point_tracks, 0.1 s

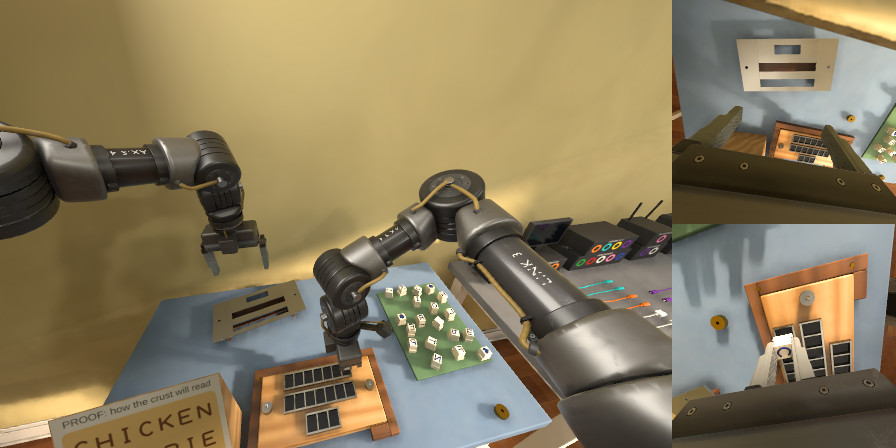R 23 329 549, 4 82 57, 20 56 -81, 21. L -240 108 568, 0 84 54, 98 -10 16, 110. Base. Camera 659, 0 -84 -54
0: (343.5, 331.0, 0.480)
1: (342.6, 349.1, 0.565)
2: (346.4, 366.4, 0.532)
10: (228.3, 225.9, 0.504)
11: (266.8, 262.2, 0.578)
12: (213.0, 268.9, 0.558)
base: (0.000, 0.000, 0.000)

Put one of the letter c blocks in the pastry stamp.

0: (343.5, 334.3, 0.488)
1: (343.6, 355.9, 0.565)
2: (345.4, 364.4, 0.549)
10: (228.0, 225.9, 0.504)
11: (266.6, 262.2, 0.578)
12: (212.8, 269.0, 0.558)
base: (0.000, 0.000, 0.001)
